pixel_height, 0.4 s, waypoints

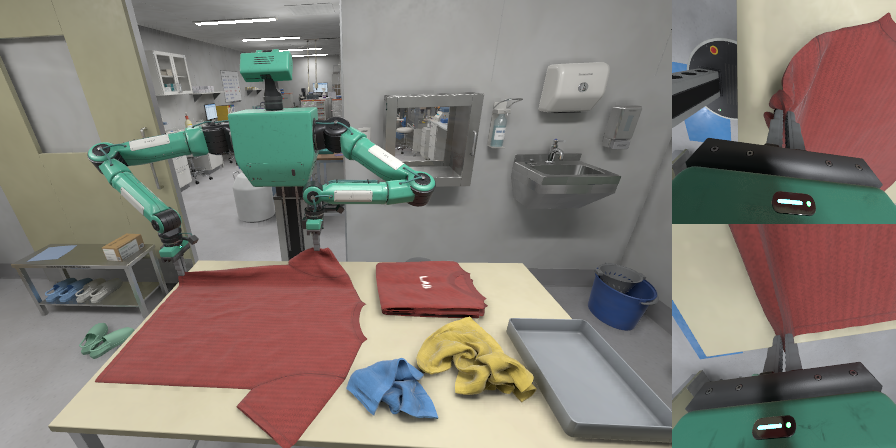R -601 621 968, 1 100 0, -7 0 -100, 5. L -90 546 993, 0 100 0, -8 0 -100, 5. Base. Camera 679, -2 42 91, 100 4 0

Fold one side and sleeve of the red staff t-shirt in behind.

R178271067500500500501 L314244160500500500502 B500500500
